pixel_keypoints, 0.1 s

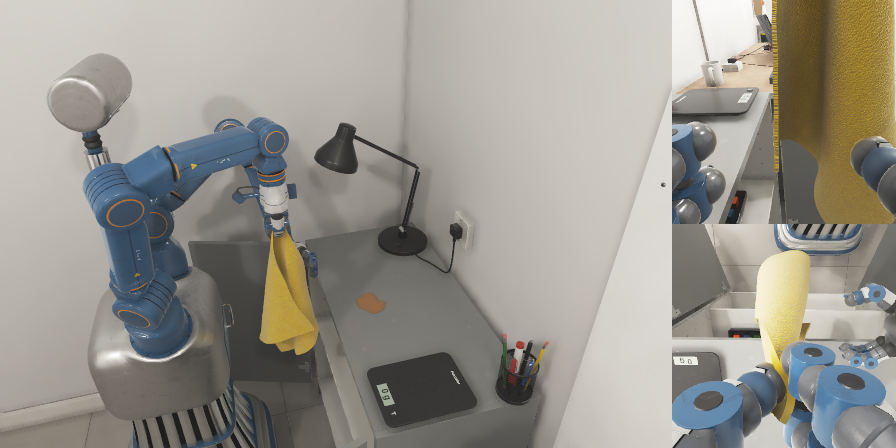R -133 5 1123, 4 85 53, -20 -51 83, 0, tips 0 -9 117, 15 8 119, -17 7 119. L -112 131 1357, 32 56 -76, -95 20 -25, 73, tips 0 49 116, 15 -47 117, -15 -47 117. Camera 1760, -4 -85 -53

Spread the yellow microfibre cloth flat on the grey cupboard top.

R436432500t500511492i499493496m502493497 L448551495448596496477582499t500495500i500505500m500505500
